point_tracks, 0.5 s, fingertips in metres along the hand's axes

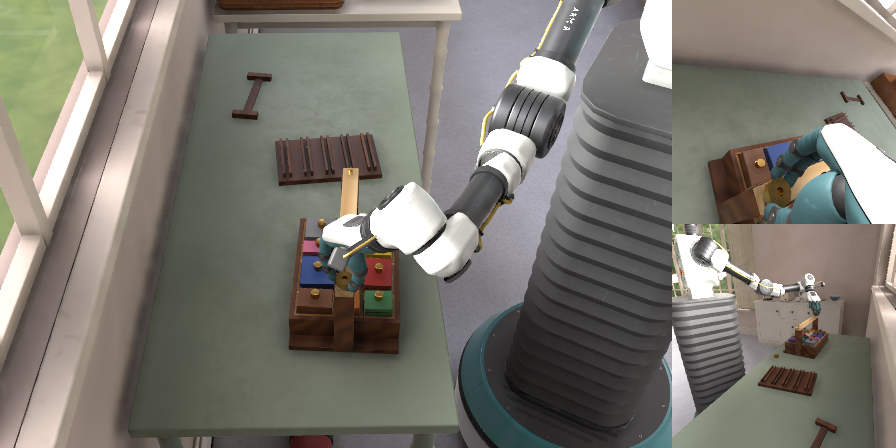R 13 81 1131, -1 72 70, -65 -54 54, 22, tips 15 27 124, 24 64 126, 6 64 126, -10 43 56, -22 42 51. Base. Camera 1030, 0 -71 -70
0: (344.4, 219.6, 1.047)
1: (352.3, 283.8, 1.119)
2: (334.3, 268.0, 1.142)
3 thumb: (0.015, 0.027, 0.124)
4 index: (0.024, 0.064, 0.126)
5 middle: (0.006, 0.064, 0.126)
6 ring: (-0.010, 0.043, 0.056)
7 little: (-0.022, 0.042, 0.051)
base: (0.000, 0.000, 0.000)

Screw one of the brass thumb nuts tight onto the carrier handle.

0: (344.1, 220.0, 1.047)
1: (359.5, 276.0, 1.131)
2: (327.0, 276.6, 1.130)
3 thumb: (0.014, 0.025, 0.124)
4 index: (0.024, 0.069, 0.126)
5 middle: (0.006, 0.069, 0.126)
6 ring: (-0.010, 0.040, 0.059)
7 little: (-0.021, 0.040, 0.054)
